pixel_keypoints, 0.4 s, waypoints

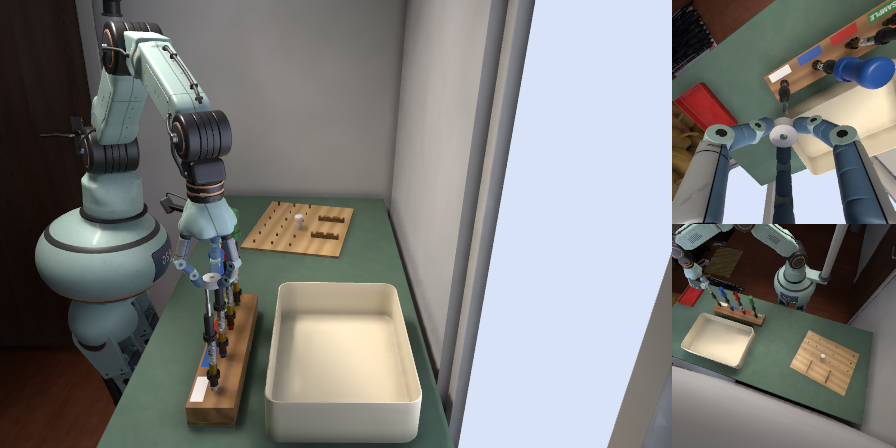R -217 92 915, -4 91 41, 85 -19 49, 27, tips 0 -21 146, 18 10 146, -20 11 146. Base. Camera 776, 3 -91 -41

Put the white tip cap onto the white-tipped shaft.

R369483505365580509383573500t500506497i494496497m506496497 B500500500
